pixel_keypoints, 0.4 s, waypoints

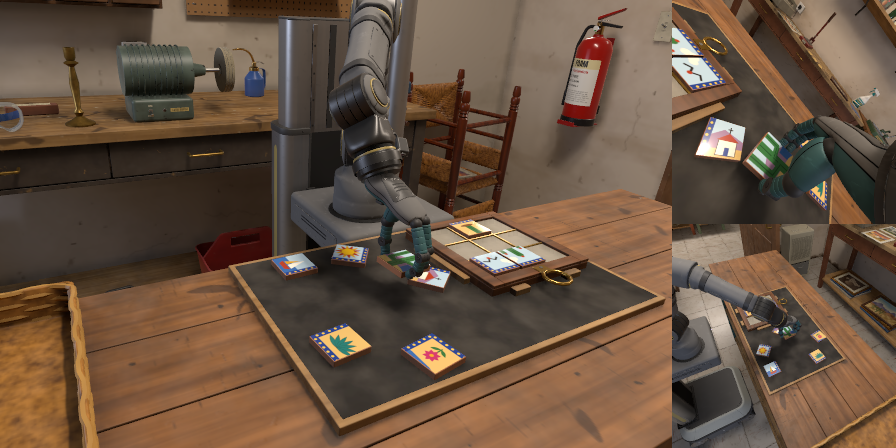R 87 48 654, -7 91 40, 56 37 -75, 48, tips 13 8 105, 18 68 105, 3 69 105. Base. Camera 372, 5 -91 -41

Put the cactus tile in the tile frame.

R611408565590517555600541562t501511499i500493499m500497500 B500500500
